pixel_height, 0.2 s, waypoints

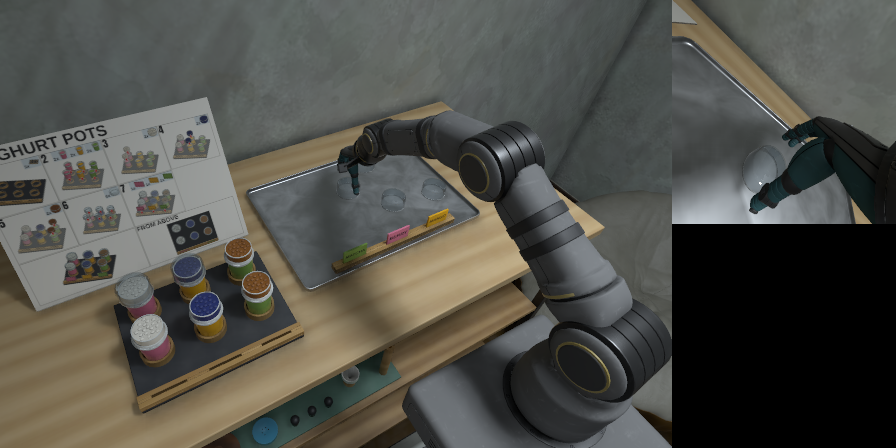R 64 689 794, 0 100 0, -36 0 93, 78, tips 13 -6 105, 18 85 106, 3 84 105. Base. Camera 738, 4 73 68, 100 -5 0

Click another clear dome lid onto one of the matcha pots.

R347184026499500500501t500500500i500500500m500500500 B501499500
